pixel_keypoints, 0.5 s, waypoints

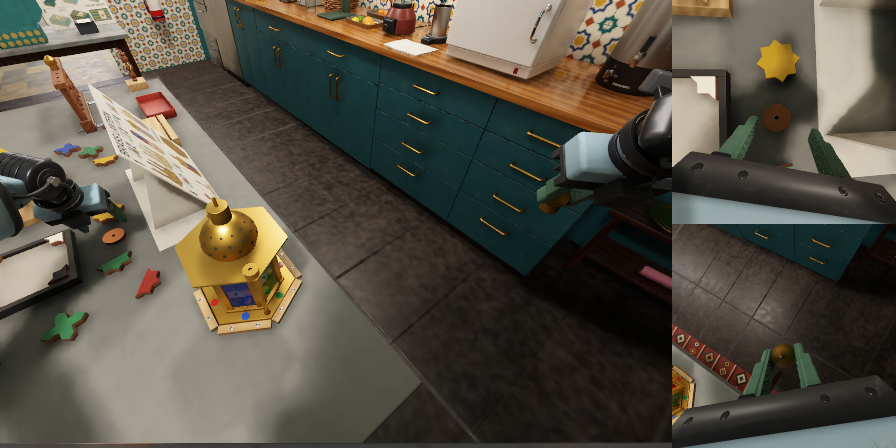R 327 -41 409, 7 26 96, 99 13 -11, 29. L -554 -4 666, -15 37 92, 92 -30 27, 70. Base. Head 0 47. Camera 555, 0 -68 -73

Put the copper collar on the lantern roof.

R800395499714456496729457503 L238482544292504536251519538 B500500500
